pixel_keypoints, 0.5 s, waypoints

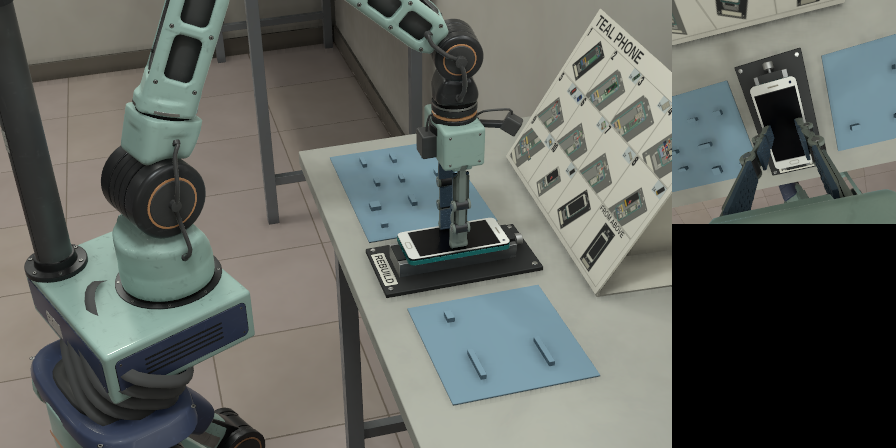R 174 0 1453, 6 83 55, 22 53 -82, 40. Base. Camera 862, -5 -84 -54

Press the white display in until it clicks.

R616406505610496502620523508 B500500500
